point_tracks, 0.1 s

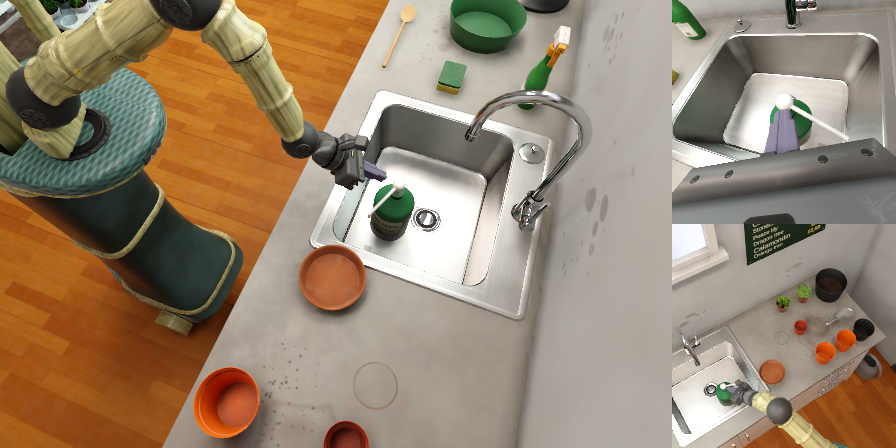R 102 -112 927, 78 25 57, 4 89 -45, 0. Camera 862, 0 -45 -89
0: (339.0, 156.5, 0.858)
1: (378.8, 170.9, 0.931)
2: (379.5, 178.2, 0.922)

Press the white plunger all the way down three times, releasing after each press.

0: (339.1, 156.5, 0.858)
1: (378.7, 170.9, 0.932)
2: (379.5, 178.2, 0.922)
